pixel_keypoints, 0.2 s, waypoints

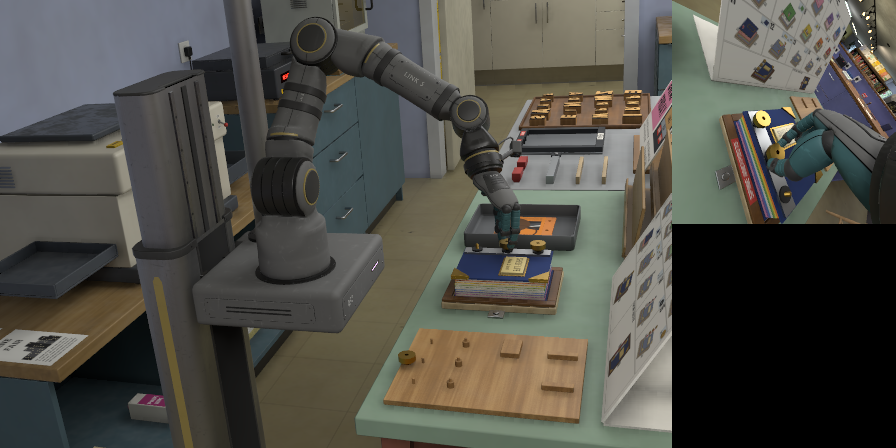R 282 27 1351, 11 93 34, 20 32 -93, 10, tips 12 24 104, 14 54 105, 6 38 52. Base. Camera 588, -10 -94 -34

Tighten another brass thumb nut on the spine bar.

R665422502672521496664527508t504513497i501488496m500499501 B500500500
